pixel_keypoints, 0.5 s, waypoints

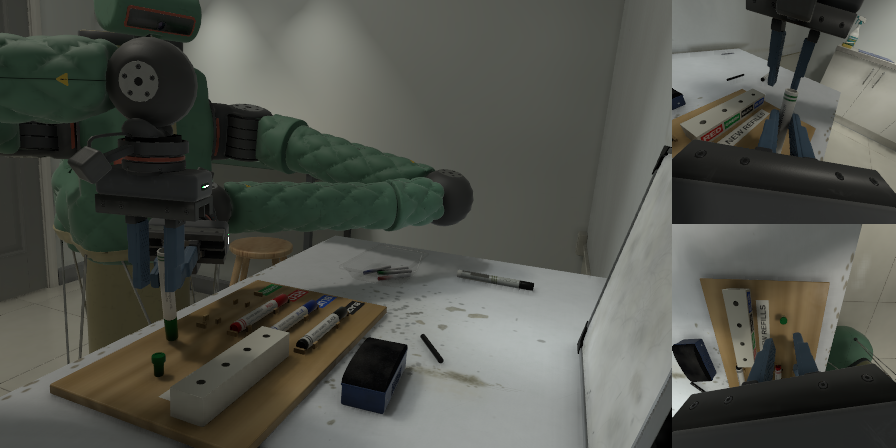R -198 59 569, -6 97 22, -99 -9 15, 26. L -210 66 642, 1 44 -90, -100 -5 -4, 15. Base. Camera 320, 5 -98 -22

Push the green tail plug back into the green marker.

R320505524341661522303654522 L355512500324576501340577500 B500500500
